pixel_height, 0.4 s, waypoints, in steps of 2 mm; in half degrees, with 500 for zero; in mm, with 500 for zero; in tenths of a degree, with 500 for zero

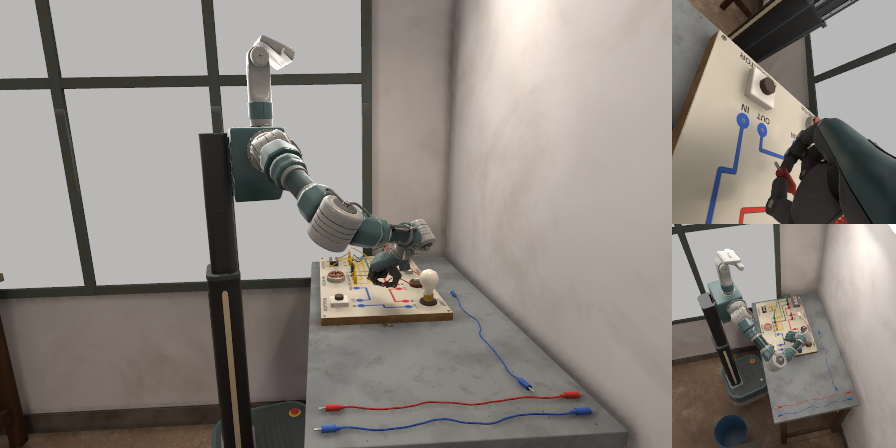R 138 449 1118, 10 93 36, -93 -4 37, 1, tips 21 34 106, 19 55 108, 6 45 63, -10 44 56, -22 42 50. Base. Camera 1323, 0 22 98, 100 2 0

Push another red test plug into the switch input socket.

R382298418504490494499t501511495i501491494m500500500r500500500l500500500 B500500500
